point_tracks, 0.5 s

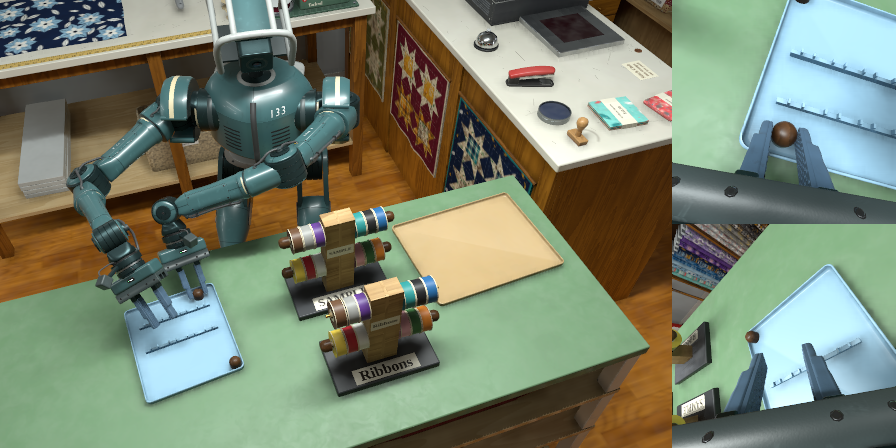R -379 205 1342, 51 85 12, -85 48 23, 39. L -338 163 1494, 30 94 17, -88 34 -32, 26. Base. Camera 1219, -1 -69 -73
0: (131.8, 270.5, 1.328)
1: (172.5, 310.8, 1.335)
2: (151.4, 322.6, 1.349)
10: (179.1, 244.1, 1.473)
11: (187.2, 293.6, 1.487)
12: (205.0, 286.5, 1.502)
base: (0.000, 0.000, 0.000)

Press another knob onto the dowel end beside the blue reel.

0: (131.8, 270.4, 1.328)
1: (172.5, 310.7, 1.335)
2: (151.4, 322.5, 1.349)
10: (178.9, 242.7, 1.469)
11: (189.1, 291.4, 1.485)
12: (202.7, 286.0, 1.496)
